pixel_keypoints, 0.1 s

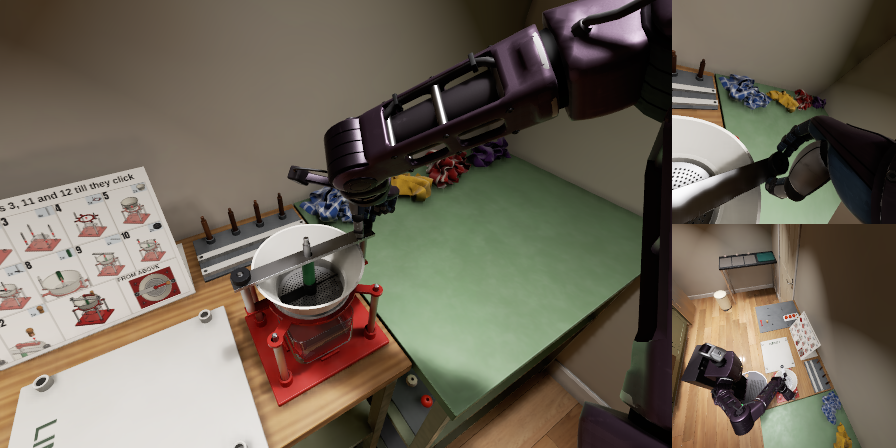R 47 0 512, 0 76 65, 38 -60 70, 34, tips 11 15 104, 19 62 105, 6 62 106, -9 36 50, -18 35 45. Base. Head -14 41. Camera 594, 0 -75 -66

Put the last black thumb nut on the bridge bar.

R532402501529512502525483500t501502500i501499500m499499500r500498504l501498504 B500500500
